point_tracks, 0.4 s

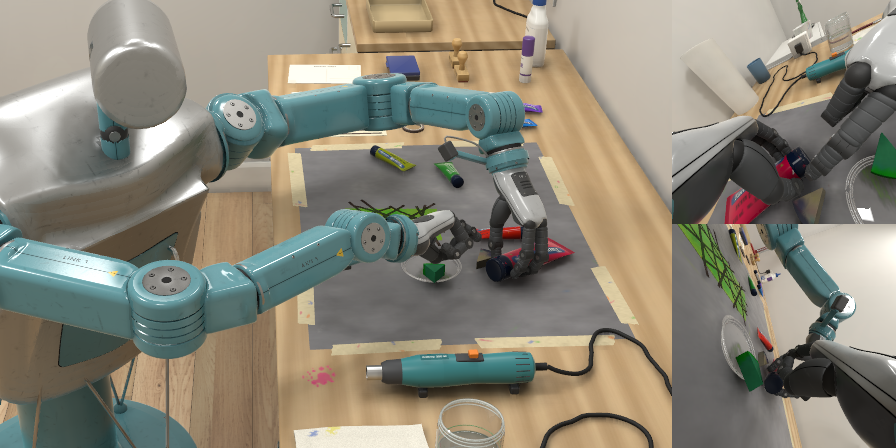R 188 64 1616, 62 65 43, 46 -75 46, 0, tips 33 78 95, 29 110 122, 6 40 64. L 258 57 1662, -16 91 39, -60 -40 69, 32, tips 15 -23 124, 24 -70 126, 6 -70 125. Camera 904, 0 -87 -50
0: (415.5, 213.3, 1.565)
1: (461.7, 272.7, 1.612)
2: (467.3, 262.1, 1.621)
3: (0.033, 0.078, 0.095)
4: (0.029, 0.110, 0.122)
5: (0.006, 0.040, 0.064)
10: (526.2, 187.4, 1.615)
11: (495.9, 253.8, 1.680)
12: (520.4, 268.7, 1.645)
13: (0.015, -0.023, 0.124)
14: (0.024, -0.070, 0.126)
15: (0.006, -0.070, 0.125)

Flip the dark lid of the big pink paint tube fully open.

0: (422.4, 232.8, 1.575)
1: (468.1, 291.2, 1.622)
2: (473.7, 280.5, 1.632)
4: (0.028, 0.109, 0.121)
10: (526.2, 187.4, 1.615)
11: (499.2, 255.8, 1.675)
12: (516.9, 266.5, 1.650)
13: (0.017, -0.040, 0.120)
14: (0.023, -0.060, 0.124)
15: (0.006, -0.063, 0.122)
